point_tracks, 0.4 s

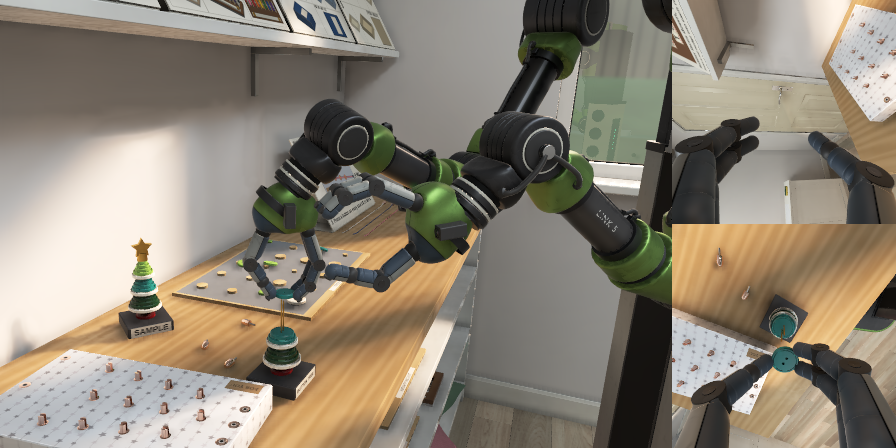R -74 93 803, -4 97 26, 97 -2 23, 21, tips 0 -20 145, 12 18 146, -12 18 146. L 0 17 595, -96 16 -22, 9 95 30, 53, tips 0 35 145, 12 -35 146, -12 -35 146. Base. Camera 1265, 4 -96 -26
0: (284.7, 206.1, 0.772)
1: (269.2, 288.3, 0.798)
2: (297.6, 286.9, 0.808)
3: (0.000, -0.020, 0.145)
4: (0.012, 0.018, 0.146)
5: (-0.012, 0.018, 0.146)
10: (438.6, 220.7, 0.621)
11: (337.6, 270.6, 0.605)
12: (331.4, 205.7, 0.584)
13: (0.000, 0.035, 0.145)
14: (0.012, -0.035, 0.146)
15: (-0.012, -0.035, 0.146)
base: (0.000, 0.000, 0.000)

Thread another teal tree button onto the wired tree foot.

0: (283.7, 205.1, 0.777)
1: (273.7, 286.6, 0.805)
2: (291.6, 285.6, 0.811)
3: (0.000, -0.006, 0.140)
4: (0.012, 0.005, 0.142)
5: (-0.012, 0.006, 0.142)
10: (438.6, 220.7, 0.621)
11: (337.6, 270.8, 0.605)
12: (331.3, 205.6, 0.584)
13: (0.000, 0.036, 0.145)
14: (0.012, -0.034, 0.146)
15: (-0.012, -0.034, 0.146)
